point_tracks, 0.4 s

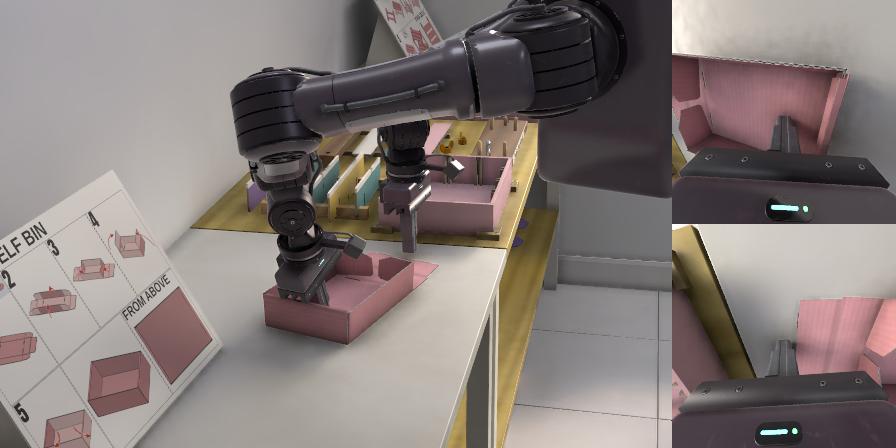R 126 36 1927, 6 94 34, -39 34 -86, 0. L -20 134 1704, 21 77 61, -46 62 -63, 0. Base. Camera 750, -4 -93 -36
0: (405.9, 177.5, 1.886)
1: (410.4, 241.8, 1.936)
2: (406.5, 245.9, 1.919)
10: (303.9, 251.9, 1.631)
11: (318.5, 315.6, 1.697)
12: (324.7, 306.8, 1.710)
base: (0.000, 0.000, 0.000)

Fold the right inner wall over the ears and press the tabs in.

0: (401.9, 185.0, 1.886)
1: (406.9, 248.9, 1.936)
2: (403.1, 253.2, 1.919)
10: (306.0, 258.8, 1.634)
11: (320.3, 322.2, 1.700)
12: (326.6, 313.2, 1.713)
